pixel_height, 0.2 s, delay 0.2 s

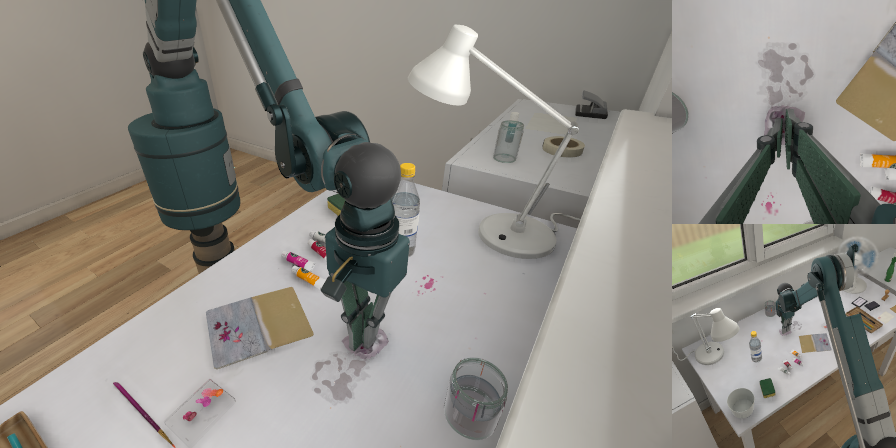R 31 519 427, 0 100 0, -80 0 60, 4. Camera 542, -2 56 83, 100 4 0

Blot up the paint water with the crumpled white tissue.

R365331021500500500503
